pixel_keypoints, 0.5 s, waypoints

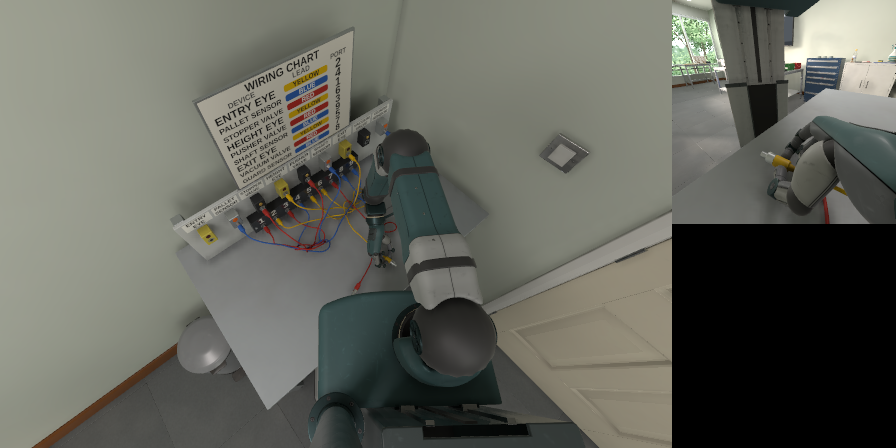R 178 127 976, 53 70 47, -57 71 -41, 4, tips 18 33 106, 19 59 108, 7 45 62. Camera 941, 0 -47 -88

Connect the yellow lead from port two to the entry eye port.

R507545466535568456532573467t501506497i501492495m500500500
